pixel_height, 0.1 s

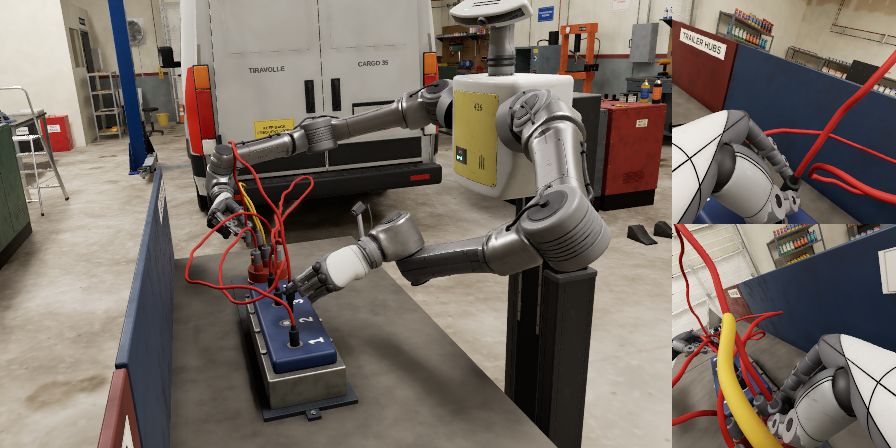R -252 428 1356, 70 55 -46, -55 0 -83, 4, tips 16 37 134, 19 64 136, 7 49 66, -11 47 59. L -104 434 1001, -81 55 22, 35 14 93, 4, tips 16 -36 134, 20 -64 135, 7 -49 68, -11 -47 60. Base. Camera 604, -1 29 96, 100 5 0

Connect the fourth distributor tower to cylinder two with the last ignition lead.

R250236170500499500496t504520493i502479492m500500501r500500500 L287291165500499500496t504469486i503530484m500500499r500500500 B500500500
